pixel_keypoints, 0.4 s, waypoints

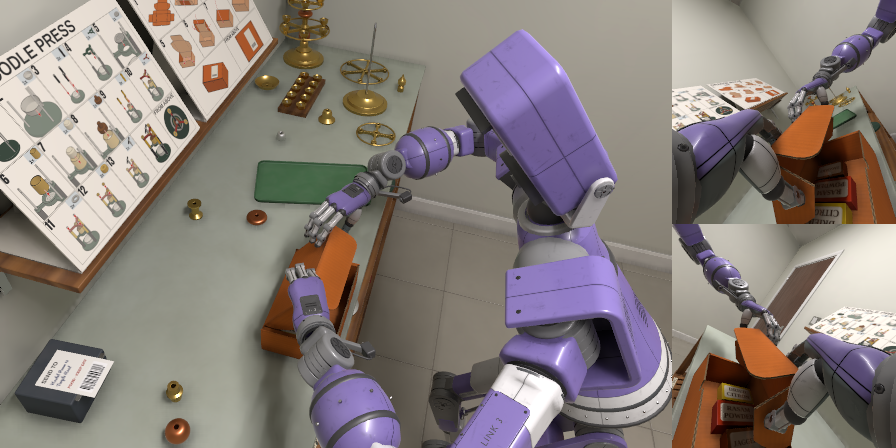R -17 37 1164, -47 85 22, -50 -5 -87, 74, tips 15 3 124, 21 92 125, 4 91 125, -13 92 121. L -58 146 1043, -21 16 96, 15 98 -13, 75, tips 16 -2 124, 21 -92 125, 4 -91 125, -13 -92 122. Base. Camera 1000, 8 -71 -69

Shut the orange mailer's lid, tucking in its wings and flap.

R521464523506537510491537511t503500501i500500500m500500500r500500500 L482630510478655515479588509t502498500i500500500m500500500r500500500 B500500500
